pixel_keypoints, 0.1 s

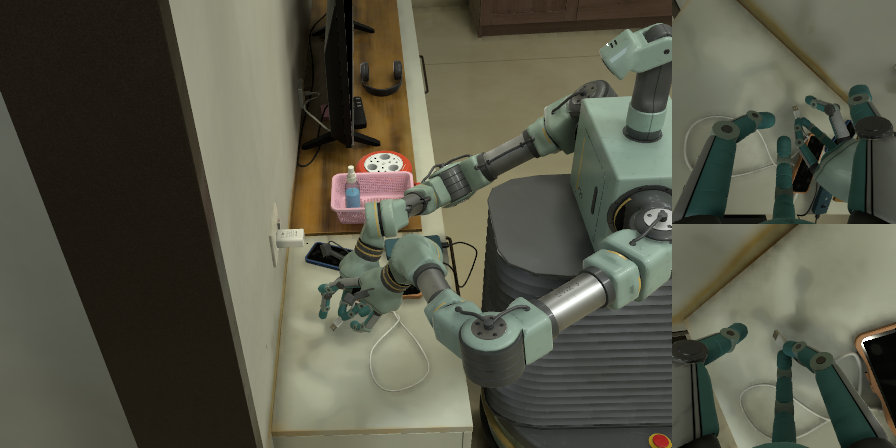R 16 194 1707, -33 86 38, 77 2 63, 29, tips 0 -54 147, 6 4 149, -5 4 149. L 41 185 1578, -45 52 72, -77 -63 -3, 68, tips 0 85 146, 18 -10 147, -18 -10 147. Base. Camera 1280, -7 -77 -63

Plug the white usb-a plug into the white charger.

R525561500500630503511628497i494499497m506499497 L548592500501612500536654500t500499500i500500500m500500500 B500500500
